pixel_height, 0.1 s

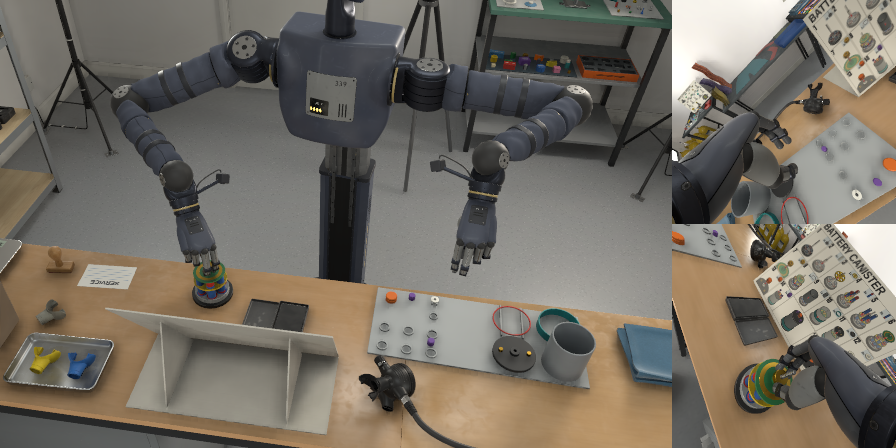R -273 1012 995, 1 100 0, 47 0 -88, 14, tips 15 32 124, 23 63 125, 4 59 125, -10 43 56, -22 42 51. L 290 878 891, 0 100 0, 27 0 96, 31, tips 15 -24 125, 24 -70 126, 6 -70 125, -10 -40 66, -21 -39 59. Base. Camera 1112, 2 66 75, 100 -3 0

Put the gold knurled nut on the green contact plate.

R207264099501517501486t502533485i498482493m501485492r500500500l500500500 L460260234500500500499r500499500l500500500 B500500500
